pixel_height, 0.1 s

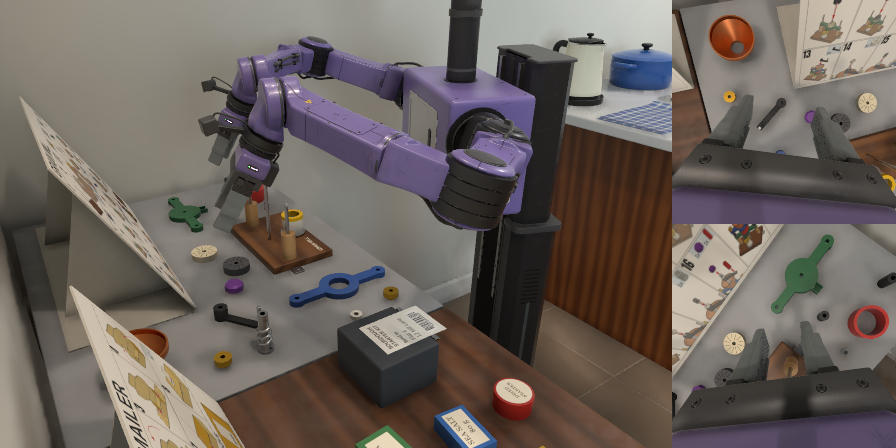R -277 425 1240, -46 88 8, 19 0 98, 40. L -195 397 861, -50 86 -8, -16 0 99, 72. Base. Camera 613, -1 44 90, 100 2 0

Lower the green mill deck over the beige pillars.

R212153188499546495500 L224212216 B500500500
